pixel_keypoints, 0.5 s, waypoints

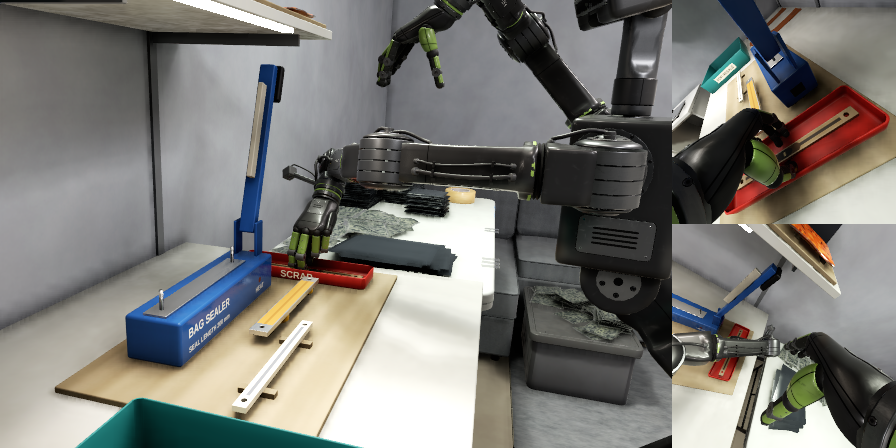R 141 -273 1010, -4 97 25, -87 -16 46, 96, tips 15 -12 123, 21 106 124, 4 106 125, -13 107 122, -28 104 102. L -65 82 1094, -10 97 24, 32 -20 93, 35, tips 15 -22 123, 24 -78 124, 5 -67 122, -10 -40 61, -21 -39 55. Base. Camera 385, 4 -97 -25

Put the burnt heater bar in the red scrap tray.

R578186499602287499545284499t500500500 L472458485474541481458547492t500495500i500505500m501494502r500499502l501500502
